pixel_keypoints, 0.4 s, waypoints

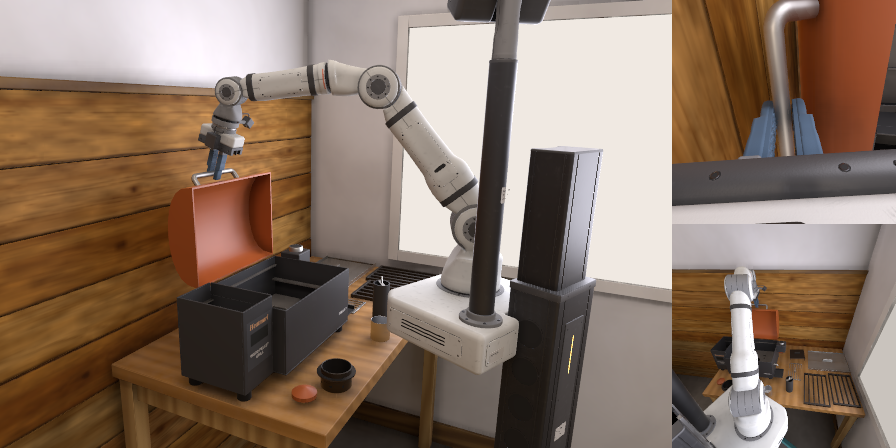R -326 -135 1326, -29 89 35, 85 41 -33, 14. Base. Camera 631, 2 -97 -23

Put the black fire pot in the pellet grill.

R376367515363427513371433516 B500500500
